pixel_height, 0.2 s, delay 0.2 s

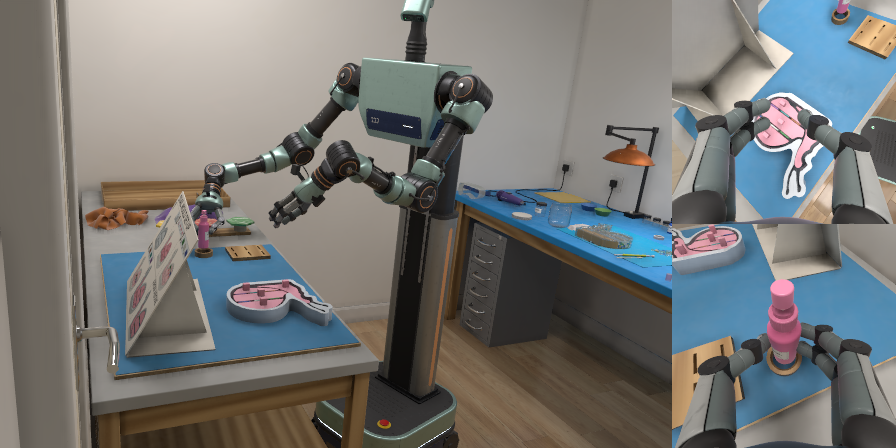R -378 595 1823, 3 56 -82, -100 -2 -5, 25, tips 0 -21 145, 12 21 146, -12 21 147. L -108 442 1482, -62 76 19, 51 21 84, 30, tips 0 24 146, 12 -23 147, -12 -23 147. Base. Camera 691, 2 29 96, 100 -8 0

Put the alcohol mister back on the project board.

R203229095500500500485t500524490i500479492m500479492 L283218250500500500501t500500500i500500500m500500500 B500500500
